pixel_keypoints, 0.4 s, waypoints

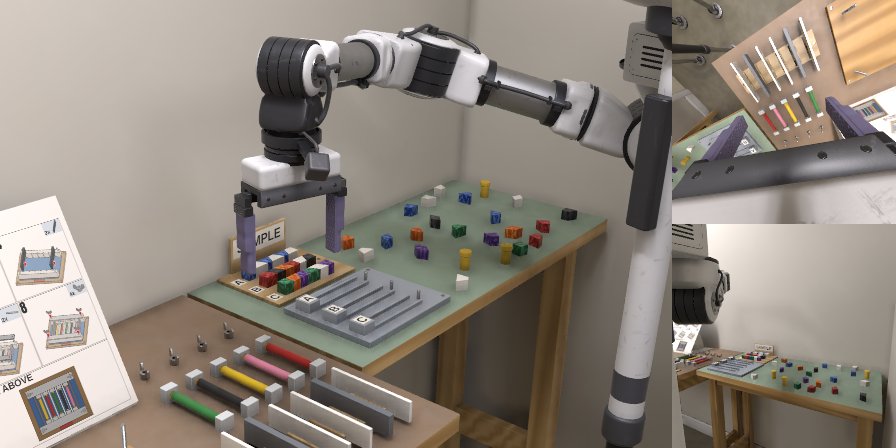R -53 33 1148, -1 93 36, -82 20 -54, 110. Base. Camera 701, 1 -93 -36

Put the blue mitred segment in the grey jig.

R461392514491522503428542525 B500500500
